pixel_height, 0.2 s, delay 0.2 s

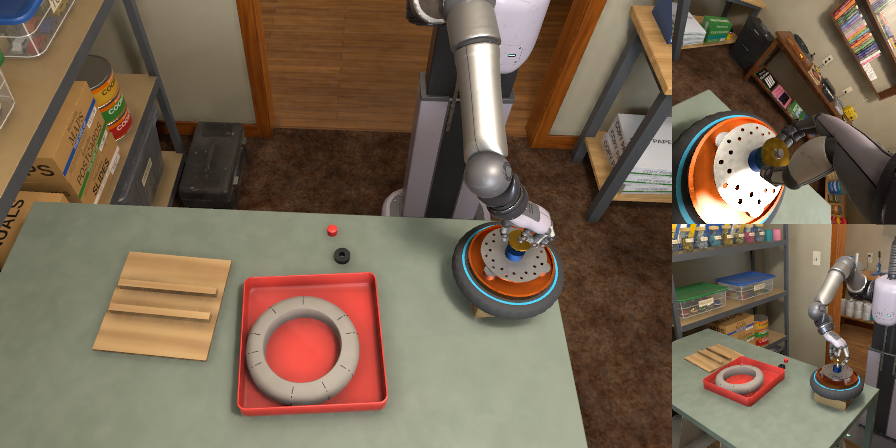R 326 810 545, 0 100 0, 99 0 -12, 37, tips 13 14 104, 20 64 105, 5 64 105, -8 36 47. Base. Camera 984, 0 81 58, 100 0 0

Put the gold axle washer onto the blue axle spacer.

R516245151500500500486t500501500i500499500m500500500r500500500 B500500500
